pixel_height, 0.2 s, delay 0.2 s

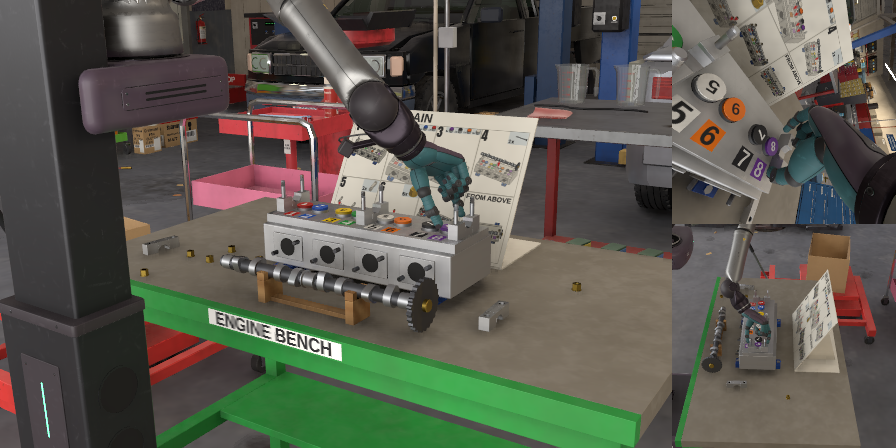R 181 359 1317, 34 91 -25, 59 0 81, 42, tips 15 8 124, 15 86 125, 7 44 74, -10 40 64, -21 39 59. Base. Camera 499, -1 27 96, 100 3 0

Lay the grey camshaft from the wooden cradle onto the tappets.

R414207161506500509501t500500500i500501500m500500500r500500501l500500500 B500500500
